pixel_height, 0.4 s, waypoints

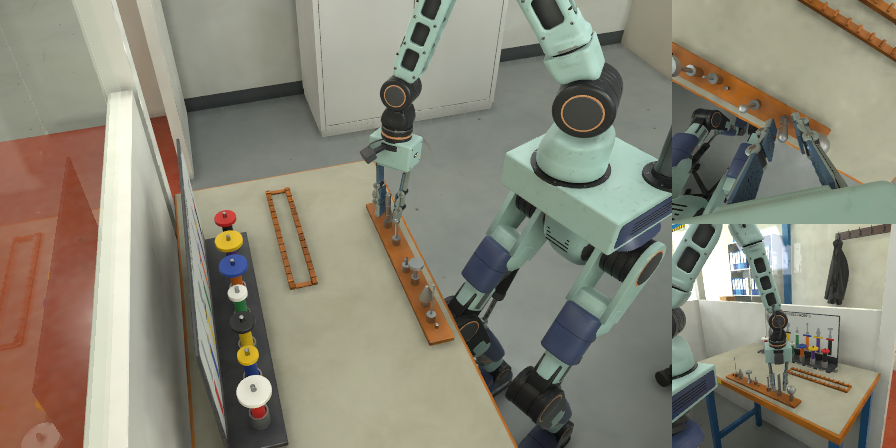R 80 886 1025, -8 99 -12, -85 0 53, 29. Base. Camera 946, -3 67 74, 100 4 0

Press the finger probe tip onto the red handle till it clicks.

R388215041500500500500 B500500500
